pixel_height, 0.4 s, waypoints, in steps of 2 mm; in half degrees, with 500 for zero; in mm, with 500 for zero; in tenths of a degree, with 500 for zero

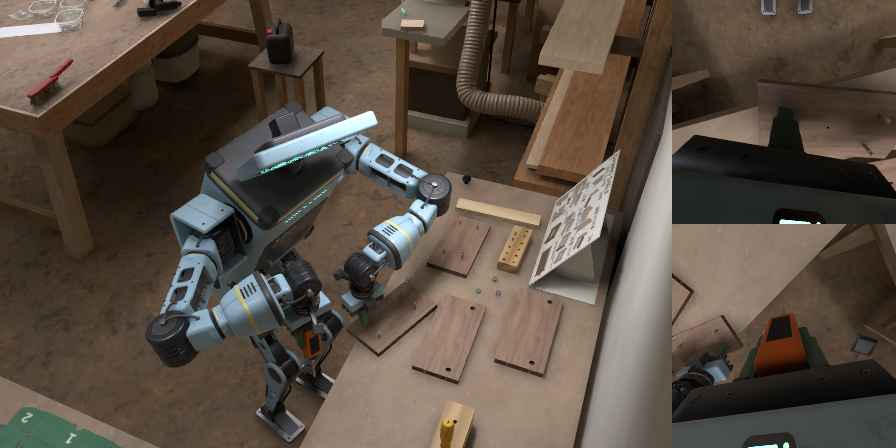R -130 1295 996, 0 100 0, -82 0 -57, 42. L 4 1484 1202, 1 100 -1, 82 0 58, 0. Base. Camera 2312, -3 68 73, 100 5 0

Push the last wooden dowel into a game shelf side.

R309338509500500500490 L363321408501500500501 B500500500
